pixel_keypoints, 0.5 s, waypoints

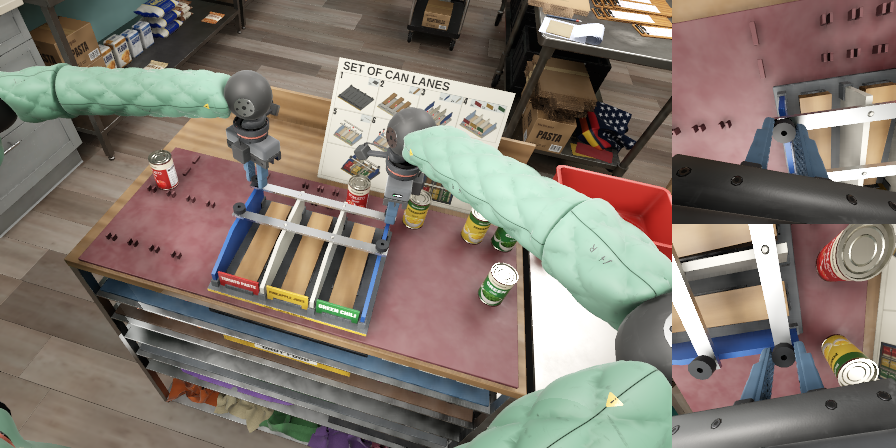R 118 -24 891, -7 65 75, 21 -73 65, 25. L -176 -101 928, -7 66 75, 79 49 -36, 25. Camera 756, 7 -66 -75

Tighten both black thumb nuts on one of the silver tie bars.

R563419500547488506559476494 L416365500422440496418422504
